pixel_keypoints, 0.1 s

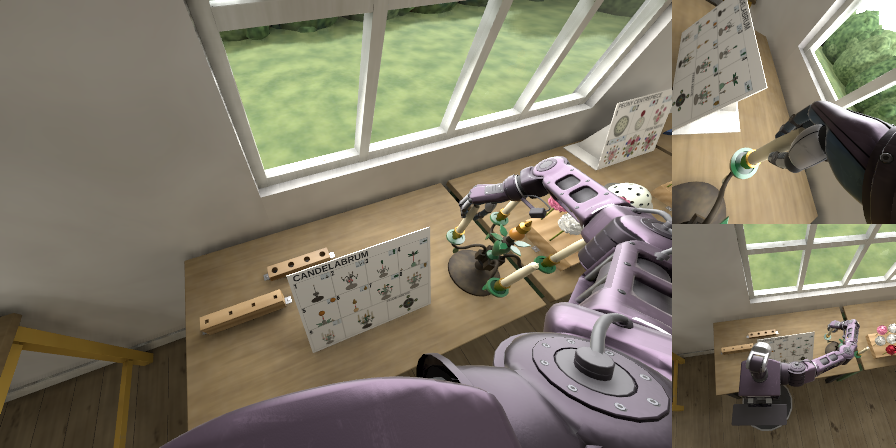R 382 -25 683, 1 57 82, -93 -30 22, 15, tips 13 24 105, 18 54 106, 3 49 105, -8 34 56, -18 33 50. Base. Camera 833, 0 -57 -82

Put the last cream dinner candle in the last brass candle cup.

R657434479643484480627477483t501499500i500504500m500504500r500500500l500500500 B500500500
